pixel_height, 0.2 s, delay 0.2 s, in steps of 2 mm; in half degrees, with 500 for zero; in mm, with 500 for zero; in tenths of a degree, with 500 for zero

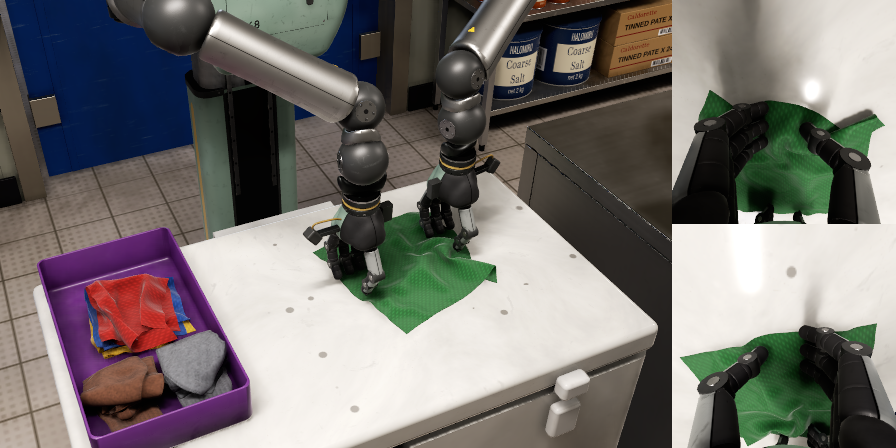R 34 906 1059, -2 100 3, -52 -4 85, 36, tips 0 -28 145, 23 26 147, 0 26 147, -23 26 147. L 198 907 1172, 0 100 3, 51 3 -86, 35, tips 0 27 145, 23 -26 146, 0 -26 147, -23 -26 146. Base. Camera 1780, 0 60 80, 100 0 0

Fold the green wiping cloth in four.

R357276435500500500501t500500500i500500500m500500500r500500500 L448234435500500500501t500500500i500500500m500500500r500500500 B500500500
